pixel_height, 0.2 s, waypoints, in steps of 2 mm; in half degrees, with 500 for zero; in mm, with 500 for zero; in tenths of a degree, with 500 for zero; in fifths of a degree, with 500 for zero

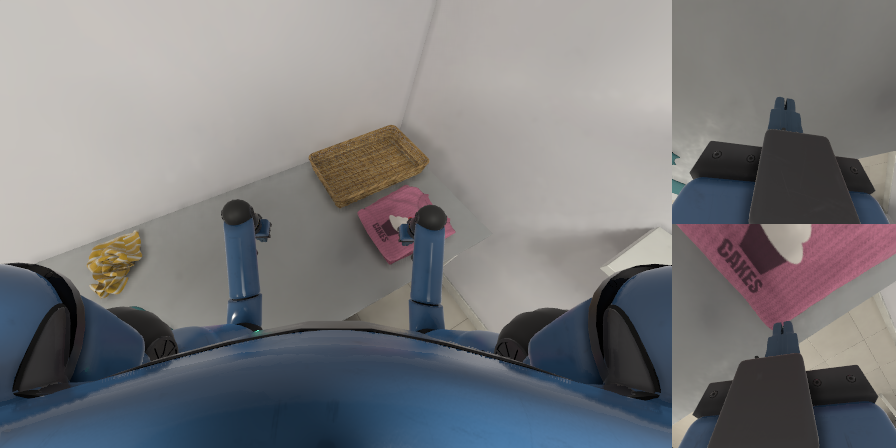R 250 729 347, 0 99 17, 100 0 0, 1. L -259 717 357, 0 98 17, 100 0 1, 2. Base. Head 0 60. Camera 1700, 0 87 50, 100 0 0

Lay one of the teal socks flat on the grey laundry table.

R405240486500500500504 L262237492500500500504 B481535504
